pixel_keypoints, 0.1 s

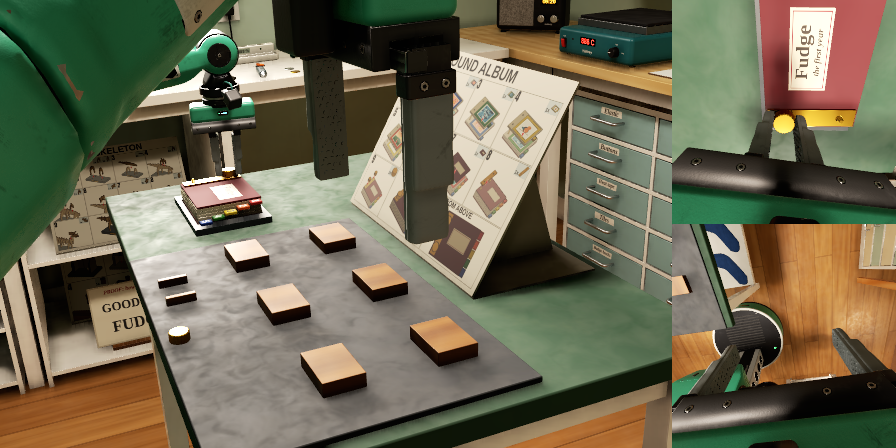R 21 -22 441, 6 93 36, 40 31 -86, 110. L -195 -101 1432, 6 93 36, -98 13 -17, 24. Camera 474, -6 -93 -36

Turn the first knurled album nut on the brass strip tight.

R525120499491398500593492500 L385318500387415505397416495
